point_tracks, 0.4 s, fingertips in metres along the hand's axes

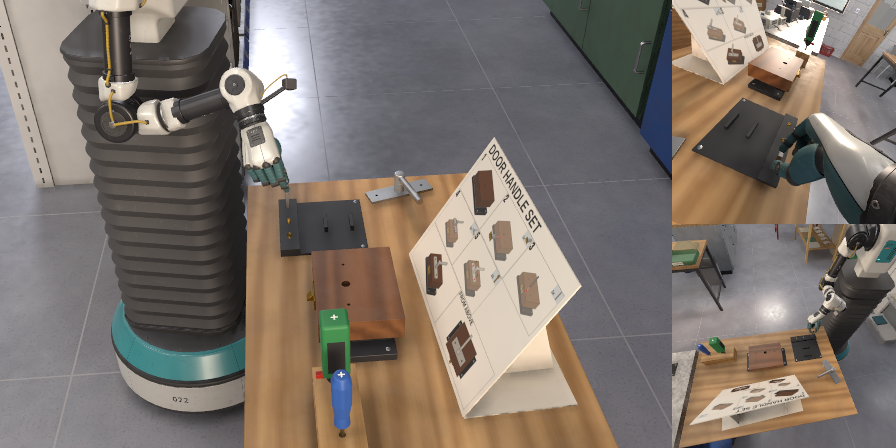R -109 -88 1673, 35 73 59, 9 60 -79, 5, tips 15 33 125, 15 62 125, 6 43 74, -10 40 67, -21 39 60. Base. Camera 1010, -1 -80 -60
0: (260.9, 137.0, 1.602)
1: (283.6, 178.4, 1.683)
2: (284.1, 184.8, 1.663)
3 thumb: (0.015, 0.033, 0.125)
4 index: (0.015, 0.062, 0.125)
5 middle: (0.006, 0.043, 0.074)
6 ring: (-0.010, 0.040, 0.067)
7 little: (-0.021, 0.039, 0.060)
base: (0.000, 0.000, 0.000)

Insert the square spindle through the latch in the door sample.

0: (260.9, 137.0, 1.602)
1: (283.6, 178.9, 1.681)
2: (284.0, 184.2, 1.665)
3 thumb: (0.015, 0.041, 0.125)
4 index: (0.016, 0.055, 0.125)
5 middle: (0.006, 0.043, 0.075)
